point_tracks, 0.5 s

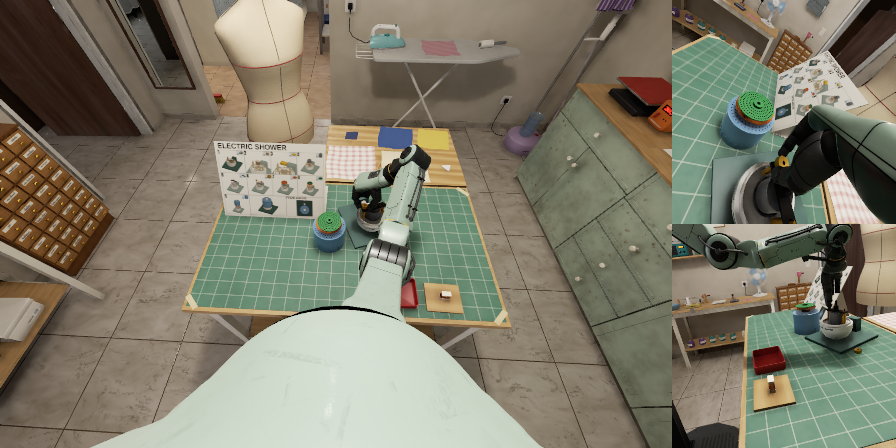R 103 -68 957, 0 59 81, -93 -30 22, 7, tips 19 37 149, 22 74 150, 8 54 76, -14 52 68. Camera 1750, 0 -58 -81
0: (366.8, 180.3, 0.859)
1: (367.2, 205.2, 0.954)
2: (359.9, 203.0, 0.960)
3: (0.019, 0.037, 0.149)
4: (0.022, 0.074, 0.150)
5: (0.008, 0.054, 0.076)
6: (-0.014, 0.052, 0.068)

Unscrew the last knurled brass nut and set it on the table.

0: (367.2, 176.5, 0.846)
1: (366.6, 201.8, 0.941)
2: (361.2, 200.2, 0.945)
3: (0.020, 0.043, 0.147)
4: (0.022, 0.068, 0.149)
5: (0.008, 0.054, 0.078)
6: (-0.014, 0.051, 0.069)
